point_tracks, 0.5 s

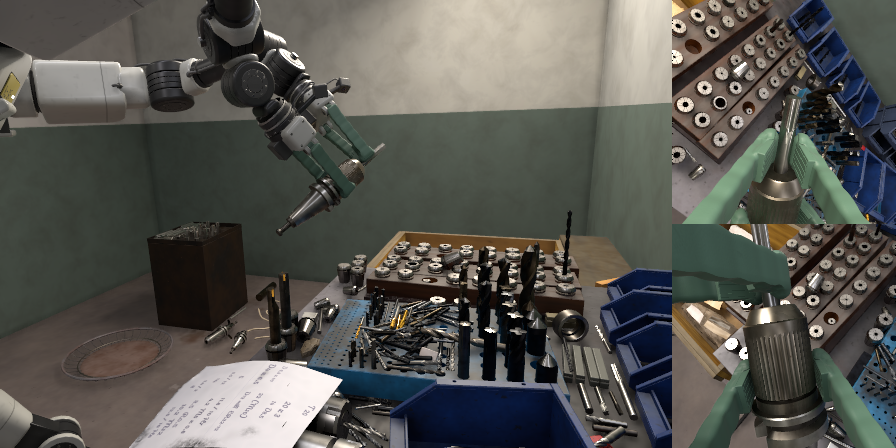R 1 -75 872, 60 63 50, 51 19 -84, 50. L 56 -134 897, 67 72 -16, 11 -31 -94, 12. Camera 1169, -3 -97 -23
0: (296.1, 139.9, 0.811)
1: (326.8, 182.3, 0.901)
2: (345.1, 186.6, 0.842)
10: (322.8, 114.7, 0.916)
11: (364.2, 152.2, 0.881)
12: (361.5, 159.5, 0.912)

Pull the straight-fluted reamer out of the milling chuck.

0: (288.2, 141.4, 0.806)
1: (321.0, 184.3, 0.891)
2: (336.6, 188.0, 0.841)
10: (328.3, 108.9, 0.920)
11: (369.3, 147.4, 0.892)
12: (367.5, 152.1, 0.911)
